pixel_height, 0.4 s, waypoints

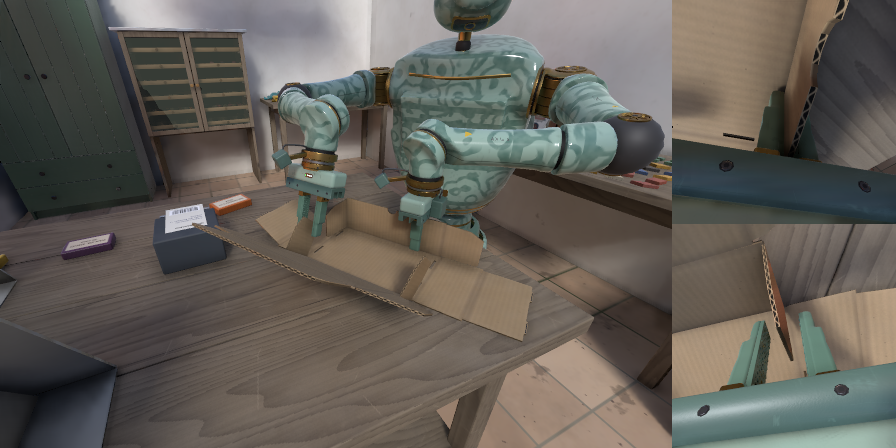R -59 299 533, -17 96 -22, -82 -1 58, 28. L 166 349 547, 0 100 -1, 58 1 82, 3. Base. Camera 365, -1 48 88, 100 1 0

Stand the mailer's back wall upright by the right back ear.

R295236064509500494472 L415246006501502499497 B500500500
